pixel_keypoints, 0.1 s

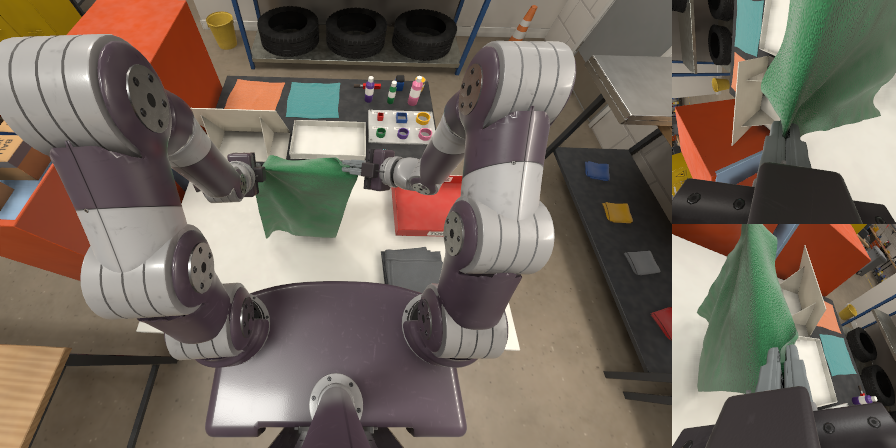R 34 -153 713, -72 -24 65, 7 -96 -27, 7. L -213 -143 704, -4 -32 95, 1 95 32, 5. Base. Head 0 63. Camera 1016, 0 -45 -89

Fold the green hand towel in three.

R550421503510419498511409502 L404429498418424497417414501
